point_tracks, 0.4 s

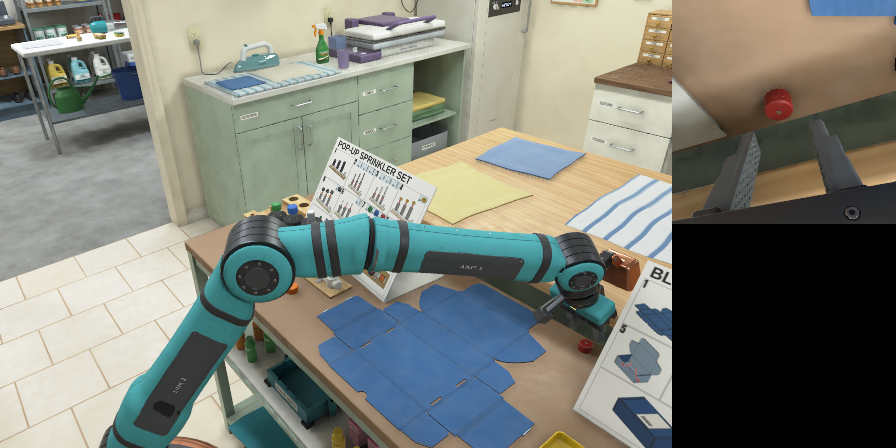R 511 213 1072, 41 66 64, -53 -40 75, 43. Base. Camera 793, -4 -87 -49
0: (579.7, 294.2, 0.995)
1: (600.3, 336.4, 1.048)
2: (573.0, 319.6, 1.095)
base: (0.000, 0.000, 0.000)

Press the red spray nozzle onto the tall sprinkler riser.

0: (577.3, 308.2, 1.009)
1: (597.7, 349.3, 1.062)
2: (570.8, 332.0, 1.109)
